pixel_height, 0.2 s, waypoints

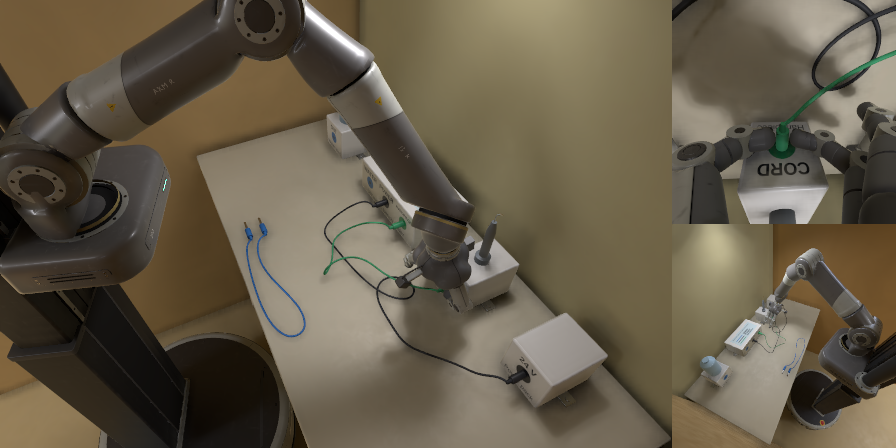R 204 768 532, 18 97 17, -42 -8 91, 15, tips 0 -22 157, 30 94 176, 0 16 160, -30 94 176. Base. Camera 816, -3 72 69, 100 3 0

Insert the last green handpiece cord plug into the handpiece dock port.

R443287048500500500511t500496501i500524486m500507499r500520489 B500500500
